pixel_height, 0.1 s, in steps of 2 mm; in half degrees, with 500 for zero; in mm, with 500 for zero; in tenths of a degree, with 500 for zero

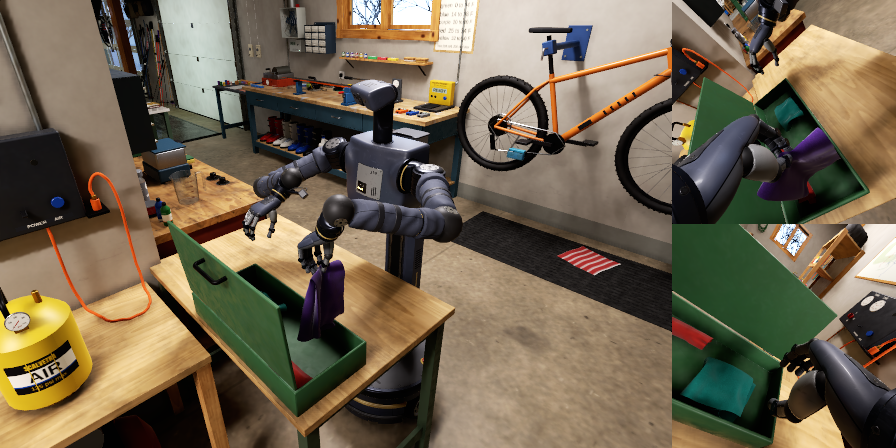R -270 663 1196, -20 96 -17, -74 -26 -62, 51, tips 15 14 124, 21 80 125, 4 80 125, -12 80 122, -27 83 109. L -50 599 895, 7 100 -7, 67 -10 -73, 0, tips 16 -45 122, 22 -57 126, 4 -56 124, -12 -51 122, -28 -53 109. Base. Camera 926, -1 46 89, 100 2 0

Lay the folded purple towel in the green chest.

R260234131500500500501t500500500m500500500r500500500l500500500 L319270164499500500500t503480490i497516494m500506497r500500500l500499500
